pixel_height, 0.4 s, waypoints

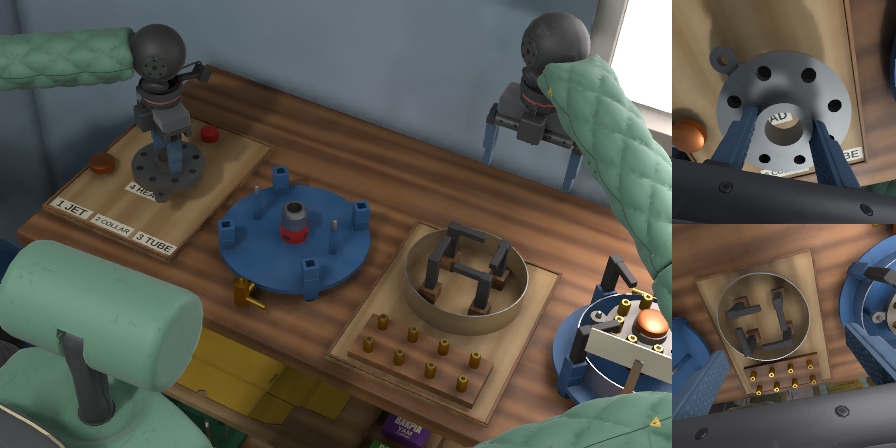R 316 929 1114, 0 100 0, 88 0 -47, 110. L -239 1100 1320, 0 100 0, 53 0 -85, 49. Camera 1188, 3 69 73, 100 -4 0

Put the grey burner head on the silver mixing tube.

R528168258500500500500 L210148142499450500490
